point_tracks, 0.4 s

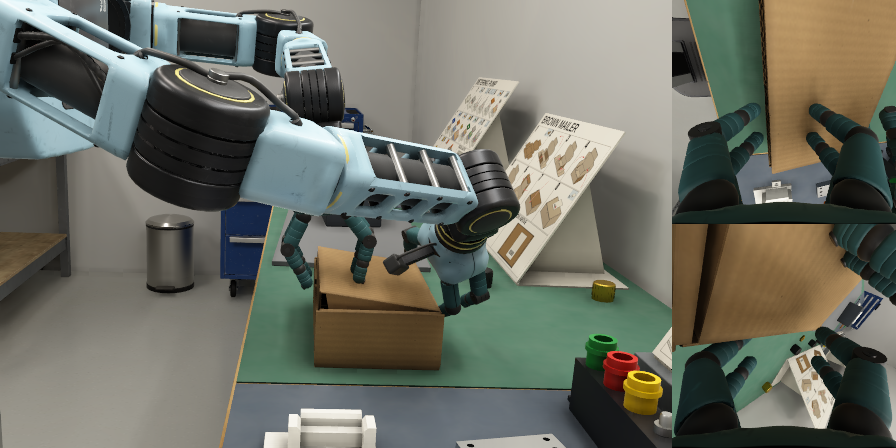R 131 69 923, -6 45 89, -43 -81 39, 64, tips 19 -40 132, 19 41 131, -19 40 131, -19 -40 131. L -7 60 920, 9 97 23, 99 -10 2, 49, tips 18 34 131, 19 -32 131, -19 -32 131, -19 34 132. Base. Camera 357, 4 -97 -22
0: (456.8, 235.5, 0.816)
1: (453.8, 304.8, 0.906)
2: (421.6, 249.4, 0.939)
3: (0.019, -0.040, 0.132)
4: (0.019, 0.041, 0.131)
5: (-0.019, 0.040, 0.131)
6: (-0.019, -0.040, 0.131)
10: (320.9, 177.8, 0.893)
11: (356.8, 267.4, 0.921)
12: (302.7, 272.9, 0.920)
13: (0.018, 0.034, 0.131)
14: (0.019, -0.032, 0.131)
15: (-0.019, -0.032, 0.131)
16: (-0.019, 0.034, 0.132)
base: (0.000, 0.000, 0.000)

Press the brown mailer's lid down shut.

0: (458.4, 234.6, 0.814)
1: (455.5, 304.6, 0.904)
2: (422.7, 248.2, 0.937)
3: (0.019, -0.041, 0.132)
6: (-0.019, -0.041, 0.131)
10: (336.6, 183.8, 0.895)
11: (352.3, 278.5, 0.923)
12: (300.3, 273.6, 0.919)
13: (0.018, 0.031, 0.131)
16: (-0.019, 0.030, 0.131)
